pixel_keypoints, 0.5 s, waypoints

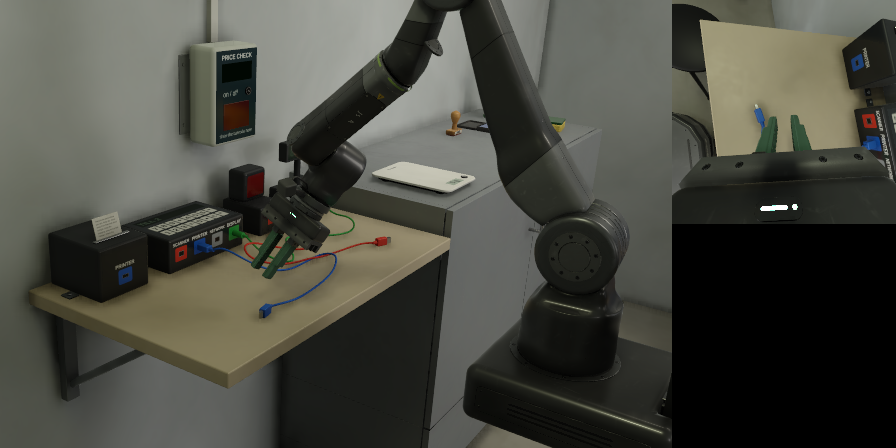R -125 75 1395, -58 81 10, -71 -57 42, 19. Camera 616, 5 -94 -33

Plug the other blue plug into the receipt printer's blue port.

R476507496446602489428583482
